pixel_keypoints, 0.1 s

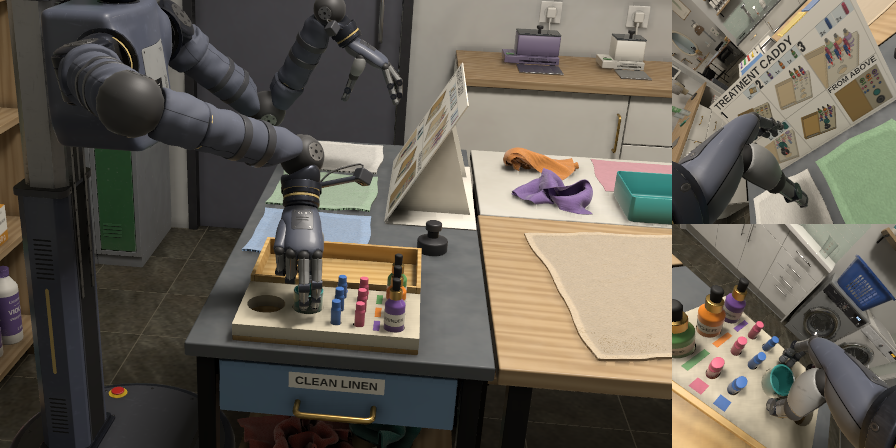R -44 109 1402, -4 93 36, 4 36 -93, 59, tips 15 10 124, 24 83 125, 6 84 126, -10 40 66, -22 39 59. L 80 -291 2018, -4 93 38, -99 -8 9, 96, tips 15 12 123, 21 -106 124, 4 -106 125, -13 -107 122, -28 -104 102. Base. Camera 689, 4 -93 -38

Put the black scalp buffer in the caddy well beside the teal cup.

R474482495472570497472603494t499499500i500500500m500500500r500501500l500500500 L536234500 B500500500
